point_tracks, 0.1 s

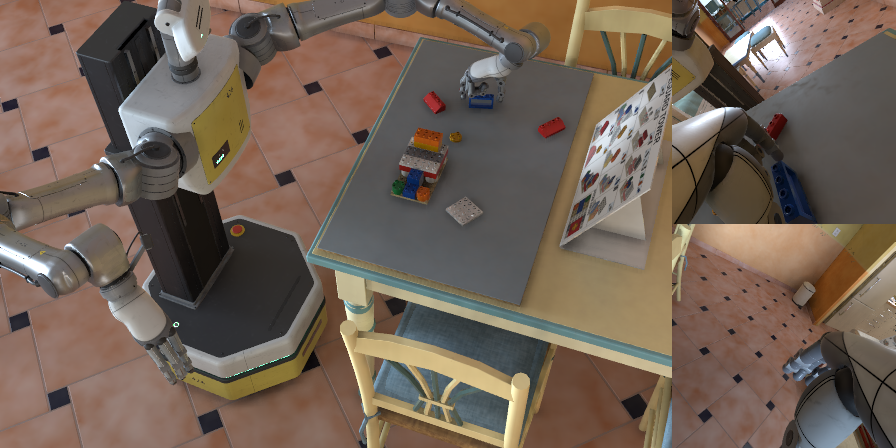R -310 226 1548, 7 62 78, 64 57 -51, 104, tips 9 -10 133, 25 112 135, 7 113 135, -11 113 131. L 385 -339 2245, 7 62 78, 99 8 -15, 52, tips 11 -4 134, 16 -97 135, 7 -47 81, -11 -43 71. Base. Camera 1608, -7 -62 -78
0: (149.4, 311.3, 1.455)
1: (147.4, 325.6, 1.580)
2: (183.9, 369.2, 1.517)
3: (0.009, -0.010, 0.133)
4: (0.025, 0.112, 0.135)
5: (0.007, 0.113, 0.135)
6: (-0.011, 0.113, 0.131)
10: (483.3, 59.6, 2.151)
11: (494.2, 95.5, 2.239)
12: (466.7, 94.0, 2.250)
13: (0.011, -0.004, 0.134)
14: (0.016, -0.097, 0.135)
15: (0.007, -0.047, 0.081)
16: (-0.011, -0.043, 0.071)
base: (0.000, 0.000, 0.000)

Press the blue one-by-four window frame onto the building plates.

0: (149.6, 311.4, 1.455)
1: (147.6, 325.7, 1.580)
2: (184.1, 369.3, 1.517)
10: (483.3, 60.1, 2.152)
11: (494.2, 95.9, 2.240)
12: (466.6, 94.5, 2.251)
